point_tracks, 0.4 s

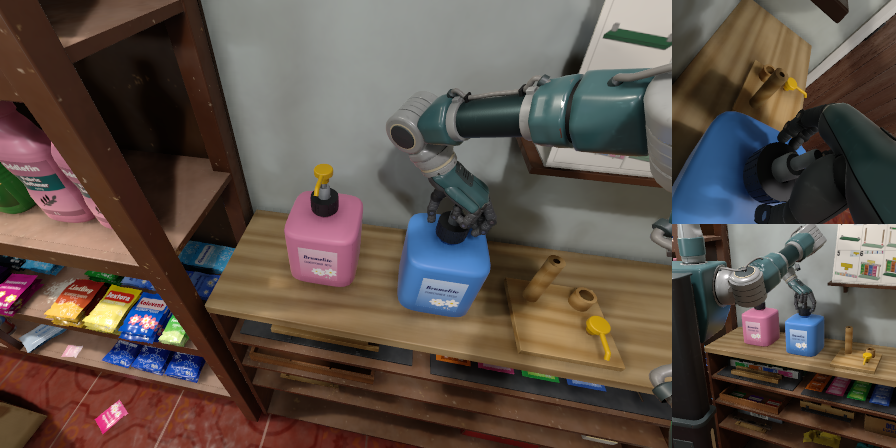R 226 -3 622, 0 70 71, 94 24 -24, 67, tips 16 6 125, 24 88 126, 7 88 126, -10 41 59, -22 41 53. Base. Camera 651, 0 -71 -71
0: (472.0, 170.0, 0.536)
1: (430.2, 215.9, 0.632)
2: (476.7, 226.7, 0.612)
3: (0.016, 0.006, 0.125)
4: (0.024, 0.088, 0.126)
5: (0.007, 0.088, 0.126)
6: (-0.010, 0.041, 0.059)
7: (-0.022, 0.041, 0.053)
base: (0.000, 0.000, 0.000)

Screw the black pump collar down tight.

0: (473.0, 170.6, 0.537)
1: (437.1, 231.1, 0.605)
2: (468.9, 213.0, 0.640)
3: (0.015, 0.005, 0.125)
4: (0.024, 0.088, 0.125)
5: (0.007, 0.089, 0.125)
6: (-0.010, 0.041, 0.064)
7: (-0.021, 0.040, 0.058)
